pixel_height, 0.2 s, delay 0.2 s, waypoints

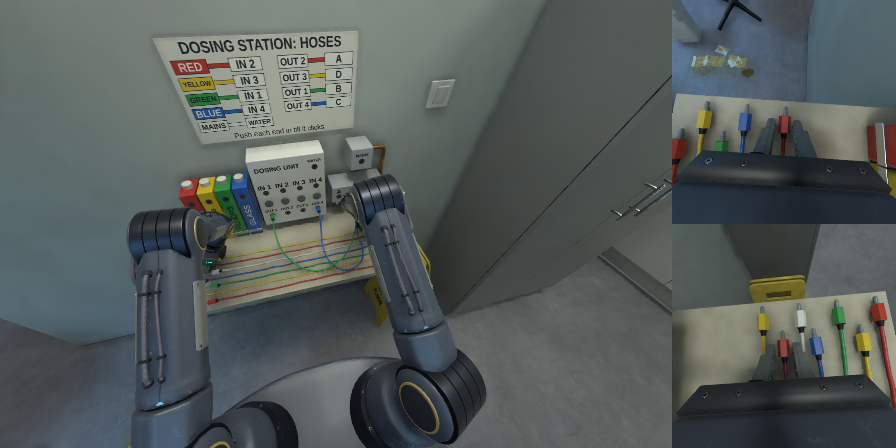R 167 692 596, 49 86 13, 25 0 -97, 24. L -465 692 436, -49 87 -11, -23 0 97, 25. Base. Camera 707, 0 73 68, 100 0 0

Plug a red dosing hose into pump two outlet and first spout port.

R376231016500499500476 L205266014500500500475 B500500500
